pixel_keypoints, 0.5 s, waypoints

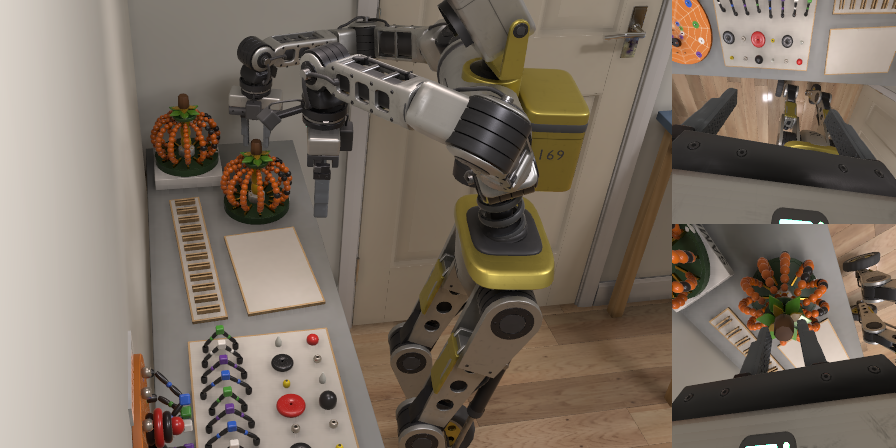R -177 -185 1880, -5 80 60, 100 9 -3, 33. L -25 -58 1336, -5 80 60, -2 -60 80, 110. Base. Camera 1160, 5 -80 -60

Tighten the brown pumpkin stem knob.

R440259483418337476460331490 L486345500483411500484480501 B500500500
